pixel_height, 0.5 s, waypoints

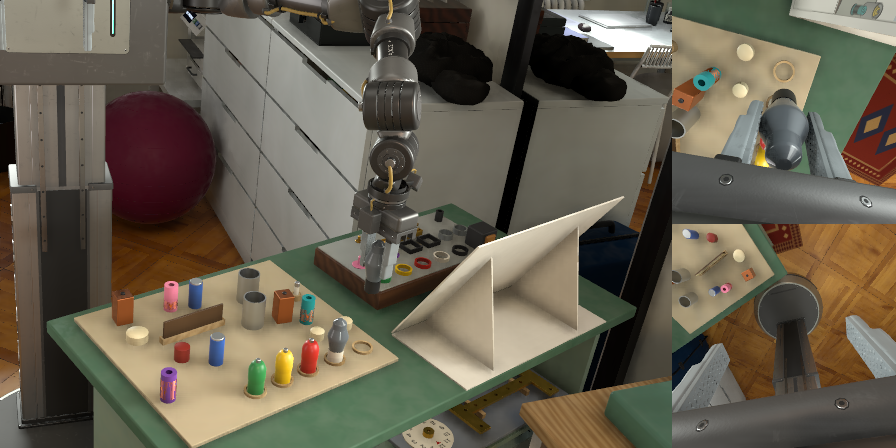R -385 416 1298, 0 100 0, -94 0 -34, 110. L 160 743 1307, 0 100 0, 66 0 -75, 39. Base. Camera 925, 6 46 89, 99 -12 0

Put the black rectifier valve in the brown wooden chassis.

R045040509 L425219197500500500490 B500500500
